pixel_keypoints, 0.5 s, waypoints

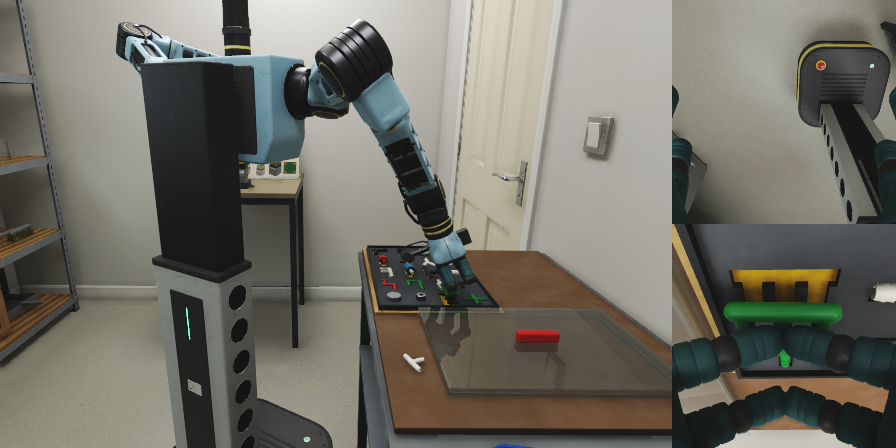R 263 136 888, 40 88 26, 0 -28 96, 0, tips 19 -8 110, 19 7 109, -19 6 108, -19 -5 108. L -333 -296 1456, -1 96 28, 87 15 -47, 112, tips 19 66 131, 19 -66 131, -19 -66 131, -19 66 131. Base. Camera 430, 1 -96 -29

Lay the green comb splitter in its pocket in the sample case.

R602525503625602499622594506t500505497i500491492m500495496r500506496 L401317500418373500389370500 B500500500
